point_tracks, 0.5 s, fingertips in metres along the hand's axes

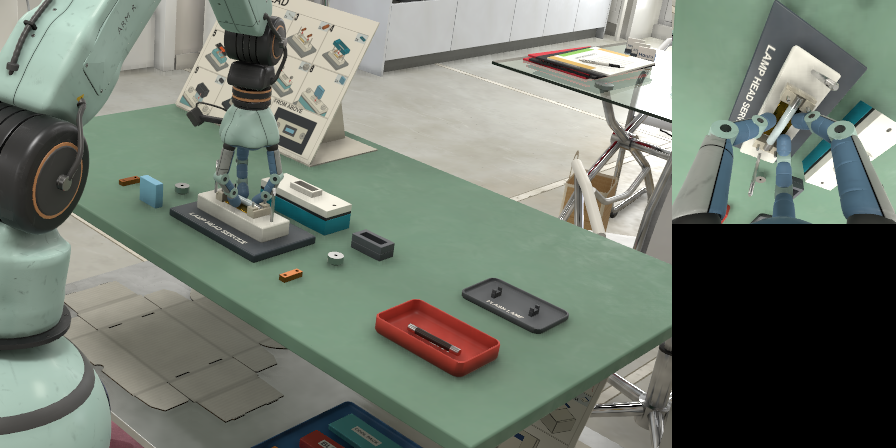R -143 -45 1553, -9 91 39, 71 -22 67, 22, tips 0 -19 147, 16 10 146, -17 9 146. Base. Camera 629, 10 -91 -40
0: (249.0, 121.9, 1.505)
1: (234.1, 197.2, 1.539)
2: (254.6, 192.0, 1.567)
3 thumb: (0.000, -0.019, 0.147)
4 index: (0.016, 0.010, 0.146)
5 middle: (-0.017, 0.009, 0.146)
base: (0.000, 0.000, 0.000)

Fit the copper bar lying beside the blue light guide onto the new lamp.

0: (251.0, 90.3, 1.485)
1: (235.5, 167.4, 1.518)
2: (256.9, 162.5, 1.547)
3 thumb: (0.000, -0.019, 0.146)
4 index: (0.017, 0.010, 0.147)
